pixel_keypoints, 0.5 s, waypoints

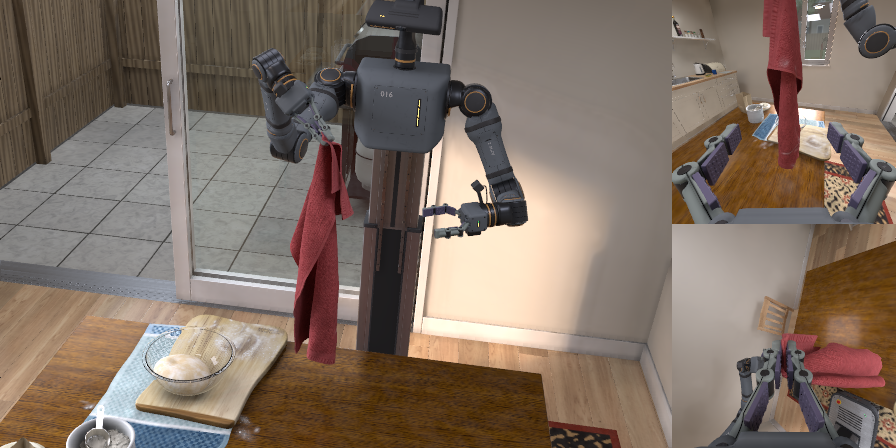R -26 -204 1748, 59 78 -21, -74 63 23, 4. L 235 -3 1905, -99 13 -11, -16 -46 87, 106. Camera 1376, 4 -89 -46

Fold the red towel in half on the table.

R462312505494364505488371504 L640485495590483490597505508
